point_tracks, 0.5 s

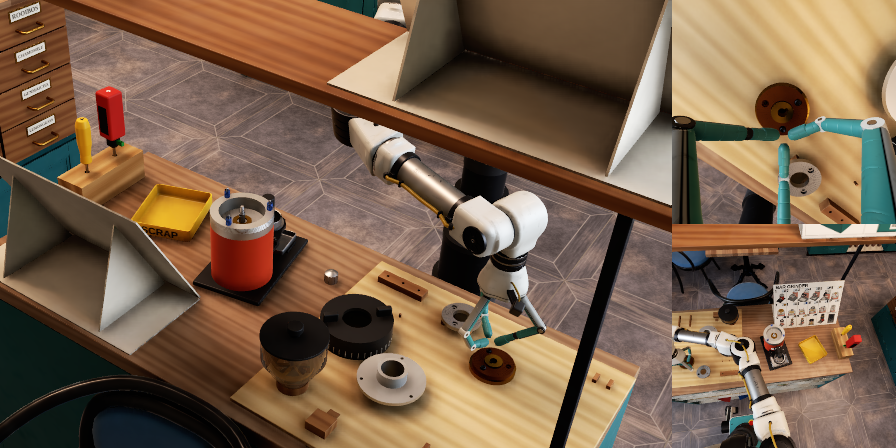R 273 227 1650, -6 81 59, -92 -28 28, 14, tips 0 -13 167, 11 6 167, -11 7 167. Base. Camera 1991, 6 -81 -58
0: (498.1, 298.4, 1.579)
1: (496.0, 352.0, 1.645)
2: (477.9, 346.2, 1.654)
3: (0.000, -0.013, 0.167)
4: (0.011, 0.006, 0.167)
5: (-0.011, 0.007, 0.167)
base: (0.000, 0.000, 0.000)

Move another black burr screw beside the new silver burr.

0: (498.6, 301.0, 1.581)
1: (496.6, 354.6, 1.647)
2: (478.4, 349.1, 1.655)
4: (0.012, 0.006, 0.167)
